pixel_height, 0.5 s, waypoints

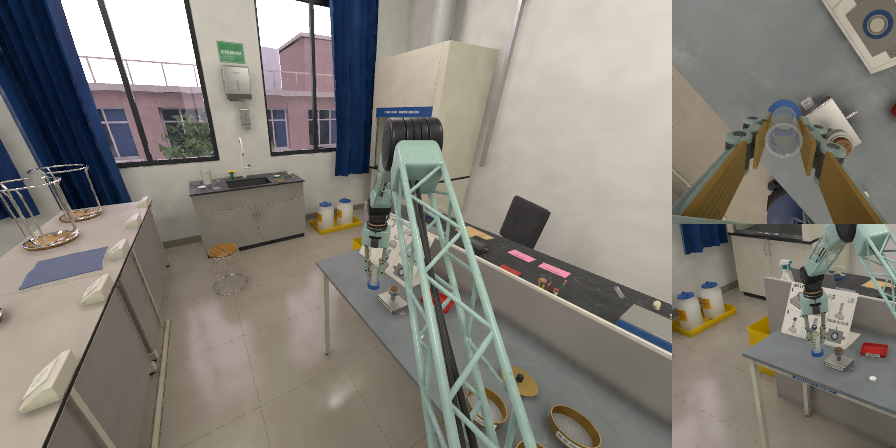R 181 695 959, 1 100 -2, 96 -2 -29, 39. Camera 829, 0 42 91, 100 0 0

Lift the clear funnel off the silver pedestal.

R369282068502499501529
